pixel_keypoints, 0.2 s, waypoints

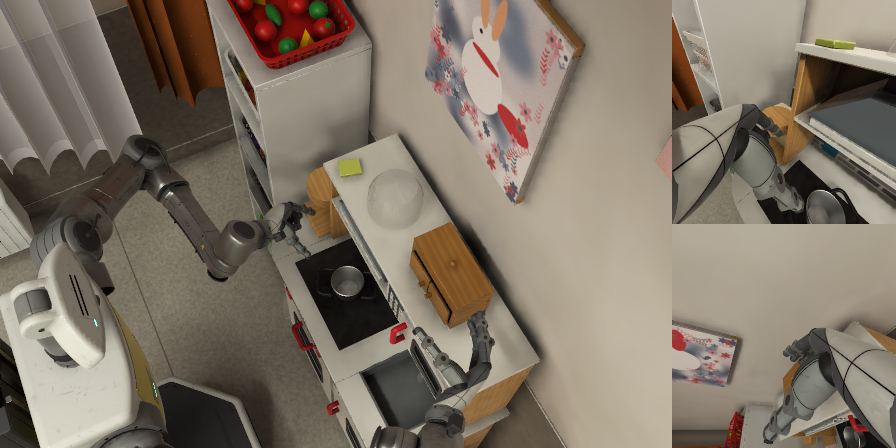R 198 176 1309, -30 -89 34, 88 -12 46, 104, tips 9 -10 133, 25 112 135, 7 113 135, -11 113 131. L -64 19 1811, 65 39 65, -4 87 -49, 66, tips 10 4 134, 17 -107 136, 7 -47 80, -11 -44 71. Camera 2450, -1 -47 -88

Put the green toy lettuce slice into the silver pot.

R638752500 L431447483466504482468453485t500501500i500500500m500500500r500500499
